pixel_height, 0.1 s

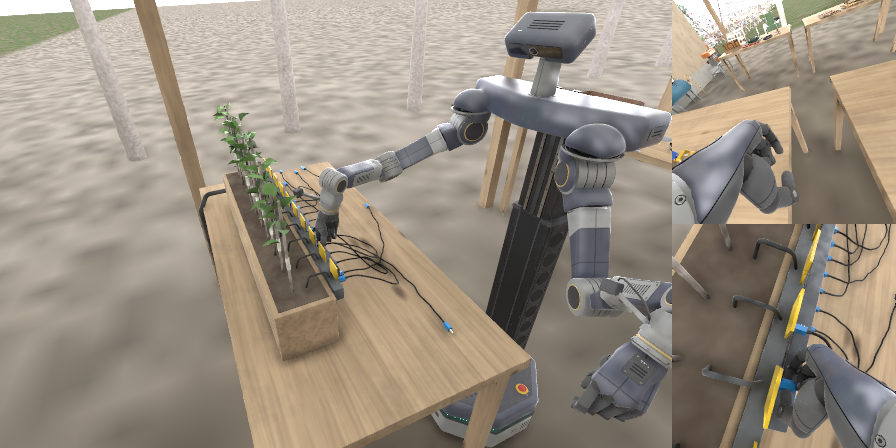R -84 704 934, -11 81 -58, -16 56 81, 3, tips 13 36 105, 18 62 108, 7 45 62, -10 43 56, -22 42 51. L 409 632 373, -20 96 21, 73 0 68, 15, tips 17 -26 107, 17 -68 107, 6 -44 74, -10 -40 66, -22 -39 60. Base. Camera 854, -3 55 84, 100 5 0

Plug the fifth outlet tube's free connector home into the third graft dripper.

R322247150500497501506t502494501i500504499m500500503r500500502l500500500 L578395222500500500499i500500500m500500500r500500500l500500500 B500500500
